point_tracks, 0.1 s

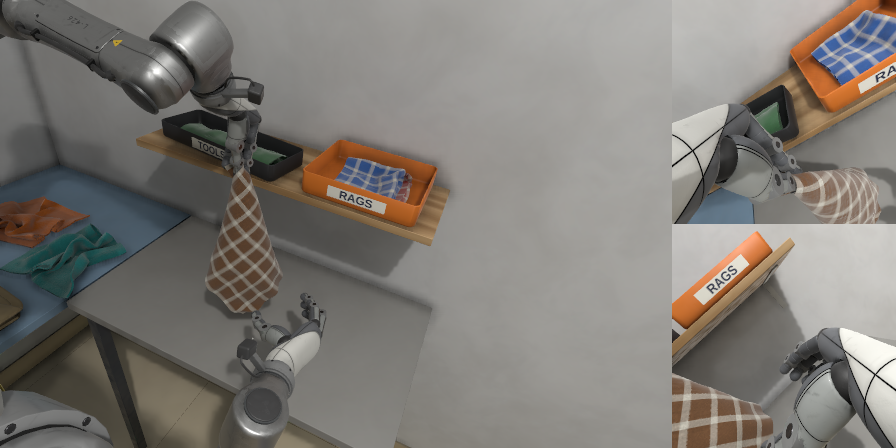R -100 157 702, -45 -36 82, 89 -14 43, 78, tips 11 4 134, 25 98 136, 7 98 135, -12 99 131. L -172 -102 673, -17 84 51, -25 46 -85, 0, tips 17 -43 135, 27 -52 135, 7 -54 136, -12 -51 132. Base. Camera 752, 13 -81 -57
0: (305.8, 347.9, 0.604)
1: (255.2, 313.7, 0.682)
2: (305.5, 301.2, 0.723)
3: (0.011, 0.004, 0.134)
4: (0.025, 0.098, 0.136)
5: (0.007, 0.098, 0.135)
6: (-0.012, 0.099, 0.131)
10: (242.0, 97.7, 0.612)
11: (236.1, 167.6, 0.664)
12: (241.4, 163.9, 0.681)
13: (0.017, -0.043, 0.135)
14: (0.027, -0.052, 0.135)
15: (0.007, -0.054, 0.136)
16: (-0.012, -0.051, 0.132)
base: (0.000, 0.000, 0.000)

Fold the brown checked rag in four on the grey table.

0: (308.2, 349.1, 0.606)
1: (255.6, 315.8, 0.680)
2: (305.4, 301.8, 0.724)
6: (-0.011, 0.099, 0.131)
10: (241.9, 98.0, 0.613)
11: (235.8, 167.6, 0.666)
12: (242.5, 164.4, 0.682)
13: (0.020, -0.068, 0.125)
14: (0.021, -0.040, 0.129)
15: (0.006, -0.044, 0.132)
